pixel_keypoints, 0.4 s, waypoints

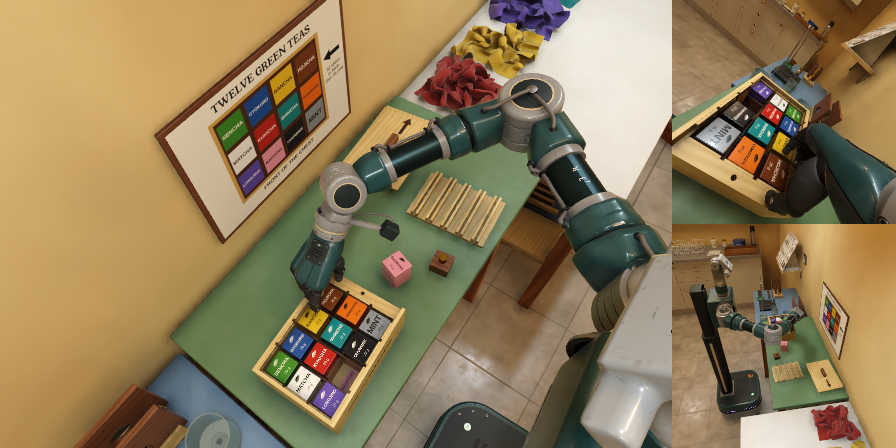R -17 129 863, 9 55 83, -55 72 -42, 38, tips 15 9 124, 15 81 126, 7 43 74, -10 40 66, -22 39 59. Base. Camera 887, -9 -52 -85

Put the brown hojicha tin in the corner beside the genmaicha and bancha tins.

R485542475500574477484607479t499502501i500500500m500500500r500500500l500500500 B499499500
